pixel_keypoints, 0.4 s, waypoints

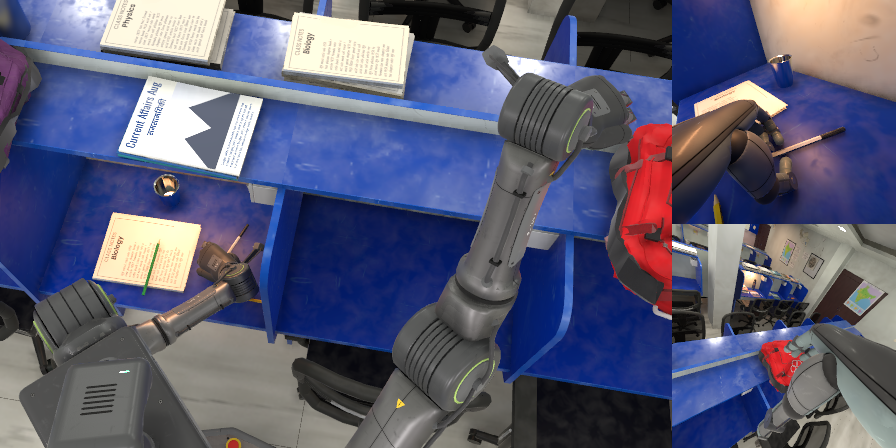R 299 -125 961, -3 25 97, 87 -47 14, 114, tips 18 -13 147, 25 124 148, 5 125 149, -15 125 145, -33 123 122. L -298 91 1946, 10 8 99, 87 48 -13, 12, tips 21 -35 128, 21 -77 129, 7 -52 89, -12 -48 79, -26 -47 71. Camera 2563, 4 -43 -90

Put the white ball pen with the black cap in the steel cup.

R751305500t500500500i500500500m500500500r500500500 L379545500395551500387545500t500496500i500505500m500500500r500501500l500500500
